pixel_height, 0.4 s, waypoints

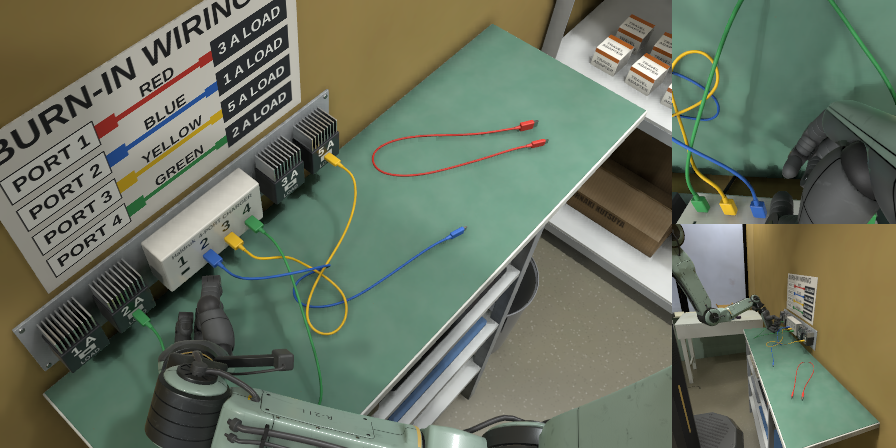R -156 845 471, -10 11 99, -9 99 -12, 7, tips 22 37 129, 24 75 131, 8 52 89, -13 49 80. Base. Camera 928, 0 82 57, 100 0 0

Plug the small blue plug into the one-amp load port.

R217285103500500500499t500501500i500497499m500501499r500500499 B500500500
